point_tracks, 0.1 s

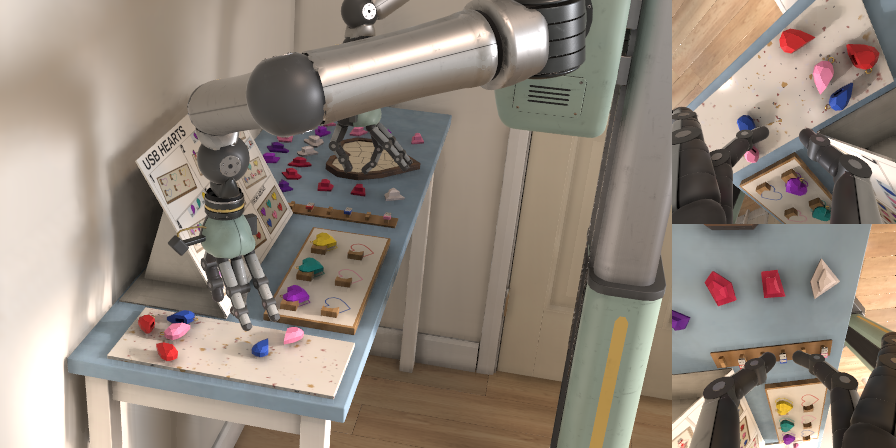R 43 -121 2010, -2 95 30, 97 8 -21, 18, tips 0 -19 144, 23 102 129, 0 18 146, -23 102 129. L -171 117 1529, -2 92 40, -59 -34 73, 34, tips 0 27 145, 23 -98 133, 0 -25 147, -23 -102 130. Base. Camera 1669, 5 -90 -44
0: (357.5, 106.6, 1.974)
1: (346.9, 163.7, 2.014)
2: (365.1, 165.0, 2.006)
3: (0.000, -0.019, 0.144)
4: (0.023, 0.102, 0.129)
5: (0.000, 0.018, 0.146)
6: (-0.023, 0.102, 0.129)
10: (224.0, 227.7, 1.481)
11: (216.9, 291.0, 1.549)
12: (234.6, 304.7, 1.509)
13: (0.000, 0.027, 0.145)
14: (0.023, -0.098, 0.133)
15: (0.000, -0.025, 0.147)
16: (-0.023, -0.102, 0.130)
base: (0.000, 0.000, 0.000)

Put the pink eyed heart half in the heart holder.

0: (357.3, 106.6, 1.974)
1: (346.6, 163.7, 2.014)
2: (365.1, 165.0, 2.006)
3: (0.000, -0.018, 0.144)
4: (0.023, 0.102, 0.130)
10: (198.1, 234.9, 1.466)
11: (189.3, 299.9, 1.530)
12: (214.2, 310.6, 1.500)
14: (0.023, -0.101, 0.130)
16: (-0.023, -0.103, 0.130)
